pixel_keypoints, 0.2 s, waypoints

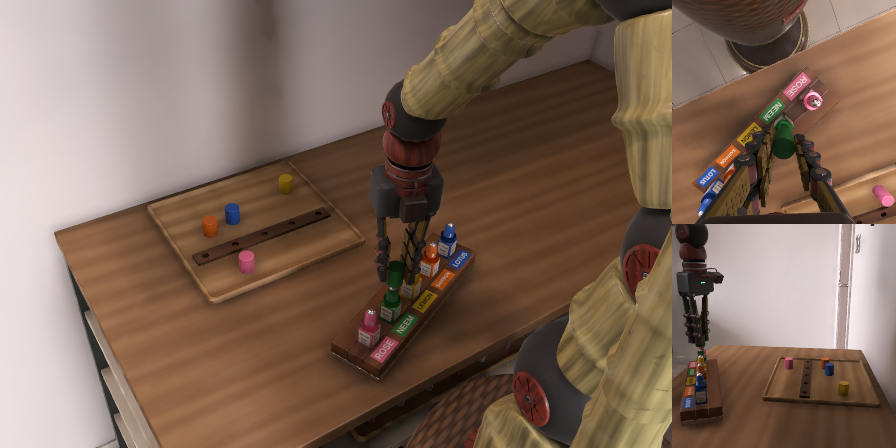R 92 66 1060, -4 76 65, -98 11 -18, 25. Base. Camera 878, 4 -76 -65

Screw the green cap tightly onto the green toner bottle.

R565477504570566503545570504 B500500500
